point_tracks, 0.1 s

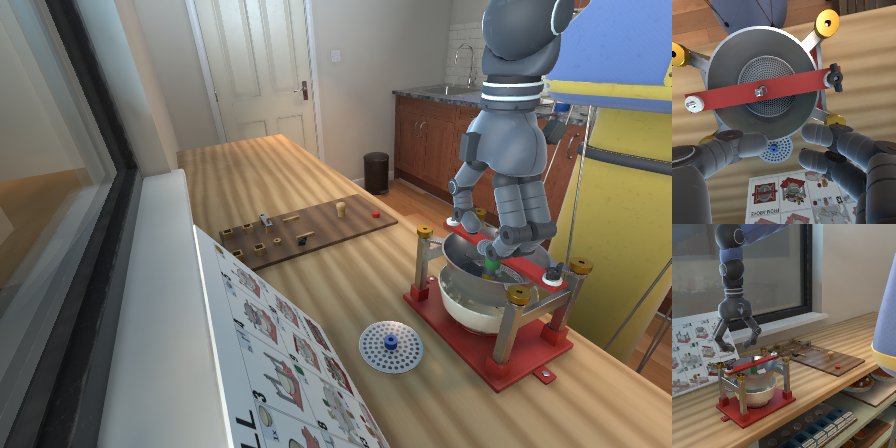R 206 23 447, 6 87 48, 20 47 -86, 33, tips 0 -28 159, 15 27 160, -15 27 160. Base. Camera 455, -6 -87 -49
0: (497.7, 155.8, 0.389)
1: (471.3, 230.2, 0.470)
2: (493.8, 249.5, 0.424)
3: (0.000, -0.028, 0.159)
4: (0.015, 0.027, 0.160)
5: (-0.015, 0.027, 0.160)
base: (0.000, 0.000, 0.000)

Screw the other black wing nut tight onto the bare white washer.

0: (444.4, 159.5, 0.426)
1: (425.6, 227.9, 0.507)
2: (446.7, 244.7, 0.463)
3: (0.000, -0.029, 0.159)
